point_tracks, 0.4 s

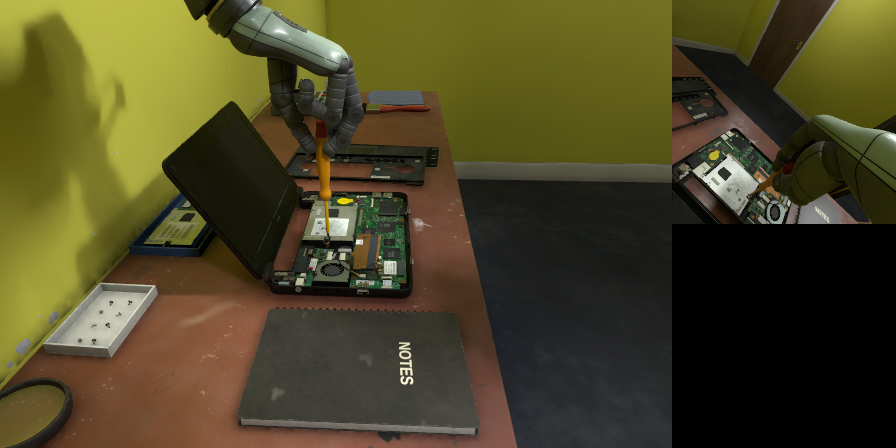R -21 -104 595, 11 87 47, 99 -11 -2, 3, tips 20 45 148, 31 66 150, 7 69 149, -14 52 67. Camera 359, -4 -87 -49
0: (305.1, 37.9, 0.539)
1: (308.8, 140.6, 0.596)
2: (327.4, 138.5, 0.595)
3: (0.020, 0.045, 0.148)
4: (0.031, 0.066, 0.150)
5: (0.007, 0.069, 0.149)
6: (-0.014, 0.052, 0.067)

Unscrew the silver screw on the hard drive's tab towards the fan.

0: (305.0, 36.2, 0.538)
1: (310.0, 139.0, 0.595)
2: (325.9, 137.2, 0.594)
3: (0.020, 0.061, 0.142)
4: (0.029, 0.059, 0.148)
5: (0.007, 0.058, 0.144)
6: (-0.014, 0.051, 0.068)
